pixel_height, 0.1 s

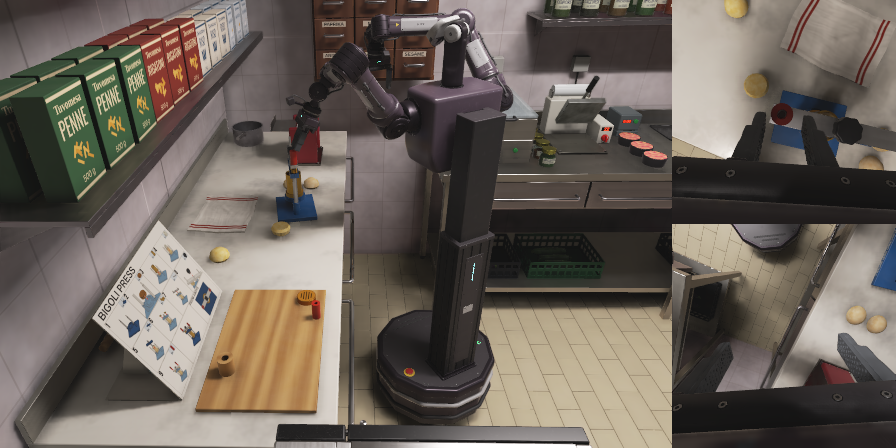R 146 543 1980, 0 100 0, -90 0 -45, 110. L -159 658 1667, -43 89 -14, -30 0 95, 37. Base. Camera 973, -1 51 86, 100 2 0

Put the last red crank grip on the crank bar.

R375087430500500500500 L293138332500500500507 B500500500
